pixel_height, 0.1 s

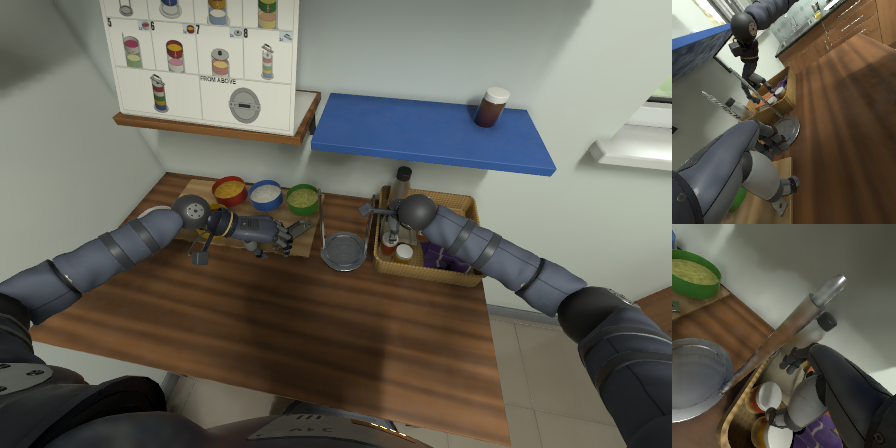R 157 590 444, 0 100 0, 10 0 99, 60, tips 15 9 124, 24 84 126, 7 84 125, -10 40 66, -22 39 59. L -159 584 359, 18 98 3, -97 18 -16, 40, tips 15 -20 125, 21 -75 125, 4 -75 125, -13 -75 122, -28 -77 109. Base. Head 8 52. Camera 697, 0 79 62, 100 0 0

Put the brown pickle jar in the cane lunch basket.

R391228108500500500501t500500500i500500500m500500500r500500500l500500500 L274252113500500500501t500500500i500500500m500500500r500500500l500500500 B500500500 E501500
